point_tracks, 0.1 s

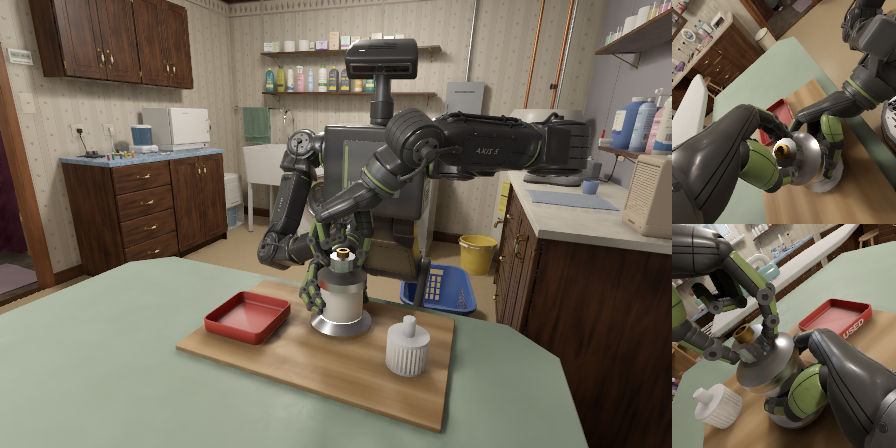R 10 130 605, 31 65 -69, -93 8 -35, 63, tips 15 9 124, 23 85 125, 7 87 126, -10 43 56, -22 42 51. L 11 56 583, -1 96 29, 95 10 -30, 34, tips 13 -21 124, 24 -70 125, 6 -70 125, -10 -41 58, -21 -41 53. Base. Camera 355, 2 -96 -29
0: (320.8, 250.1, 0.688)
1: (362.9, 295.7, 0.619)
2: (317.9, 303.3, 0.591)
3: (0.015, 0.009, 0.124)
4: (0.023, 0.085, 0.125)
5: (0.007, 0.087, 0.126)
6: (-0.010, 0.043, 0.056)
7: (-0.022, 0.042, 0.051)
10: (342.4, 185.2, 0.549)
11: (357.2, 259.3, 0.575)
12: (326.1, 255.3, 0.591)
13: (0.013, -0.021, 0.124)
14: (0.024, -0.070, 0.125)
15: (0.006, -0.070, 0.125)
16: (-0.010, -0.041, 0.058)
17: (-0.021, -0.041, 0.053)
base: (0.000, 0.000, 0.000)

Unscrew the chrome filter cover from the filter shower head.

0: (320.7, 250.6, 0.688)
1: (358.8, 296.9, 0.616)
2: (321.9, 303.2, 0.593)
3: (0.020, 0.066, 0.103)
4: (0.020, 0.053, 0.118)
5: (0.006, 0.057, 0.118)
6: (-0.011, 0.042, 0.056)
7: (-0.021, 0.041, 0.051)
10: (343.5, 185.9, 0.548)
11: (353.5, 257.7, 0.585)
12: (329.9, 258.0, 0.582)
13: (0.019, -0.050, 0.115)
14: (0.022, -0.055, 0.122)
15: (0.006, -0.056, 0.120)
16: (-0.011, -0.042, 0.056)
17: (-0.021, -0.042, 0.051)
